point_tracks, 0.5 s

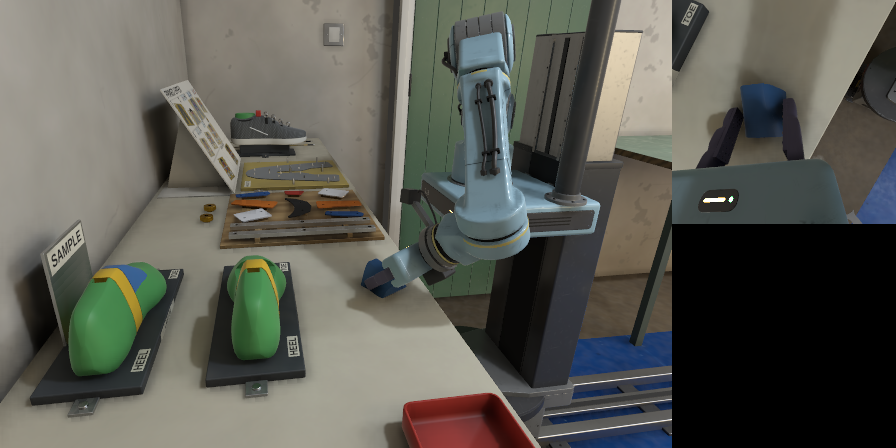R 94 75 703, -55 41 73, 69 -26 67, 49. Camera 1162, 1 -93 -36
0: (449.0, 241.4, 0.616)
1: (380.2, 276.8, 0.680)
2: (406.0, 262.8, 0.726)

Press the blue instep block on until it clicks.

0: (445.7, 221.8, 0.615)
1: (375.5, 263.8, 0.663)
2: (391.7, 250.0, 0.710)
